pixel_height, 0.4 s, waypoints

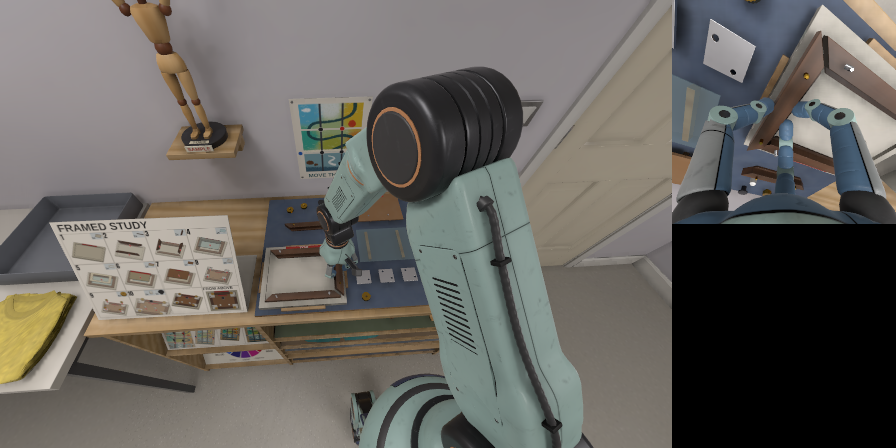R 3 685 356, 0 100 -1, -100 0 -7, 21, tips 0 -21 147, 14 11 145, -13 11 145. Base. Camera 737, 0 80 61, 100 0 0

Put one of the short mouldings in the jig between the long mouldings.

R333267051500500500485t500506498i500497499m501496499
